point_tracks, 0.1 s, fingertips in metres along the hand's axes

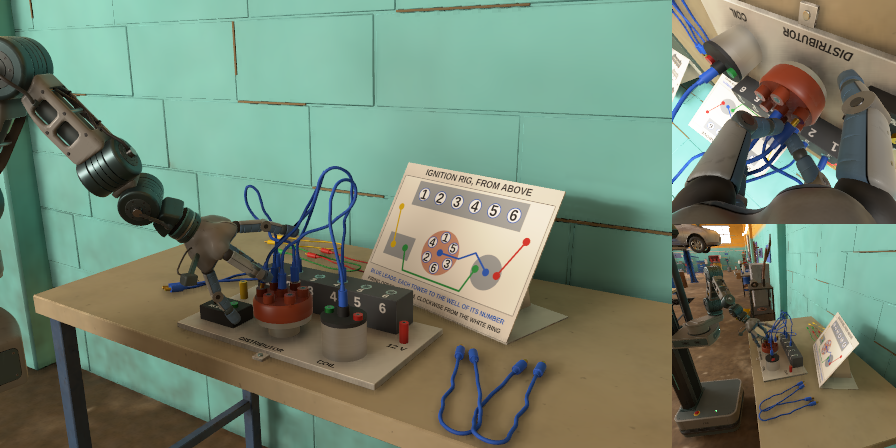R -136 92 1218, 74 52 43, -38 -21 90, 9, tips 0 -14 156, 97 0 156, 0 14 156, -96 0 157. Base. Camera 529, -2 -96 -27
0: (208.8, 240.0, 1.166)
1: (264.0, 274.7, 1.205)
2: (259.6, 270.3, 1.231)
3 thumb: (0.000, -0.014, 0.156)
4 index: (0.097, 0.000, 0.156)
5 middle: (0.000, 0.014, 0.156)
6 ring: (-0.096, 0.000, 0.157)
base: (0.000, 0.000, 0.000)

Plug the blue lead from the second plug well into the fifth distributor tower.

0: (209.6, 235.2, 1.165)
1: (260.5, 274.3, 1.207)
2: (257.6, 271.3, 1.225)
3 thumb: (0.000, 0.003, 0.146)
5 middle: (0.000, -0.011, 0.139)
6 ring: (-0.098, 0.000, 0.156)
